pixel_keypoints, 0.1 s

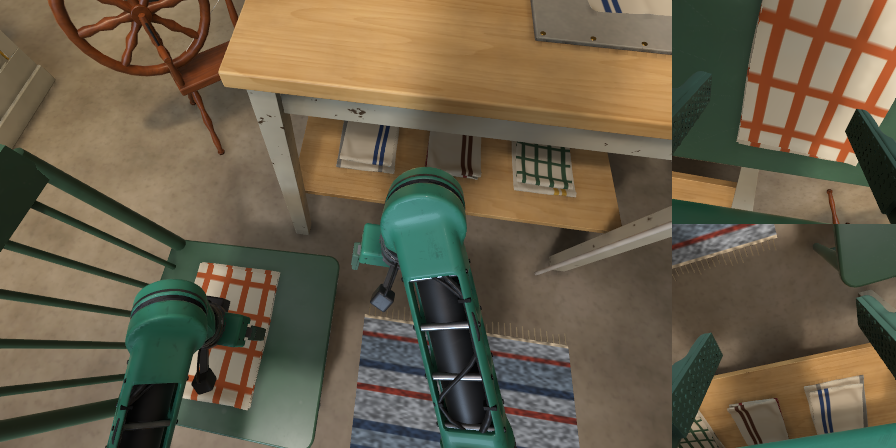R 93 77 557, 0 36 93, -99 -14 5, 104. L -201 204 603, 0 36 93, -99 -14 5, 104. Base. Camera 1228, 0 -36 -93

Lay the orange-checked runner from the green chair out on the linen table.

R561536500584572500515557500 L370653498364650499426665499 B520486500
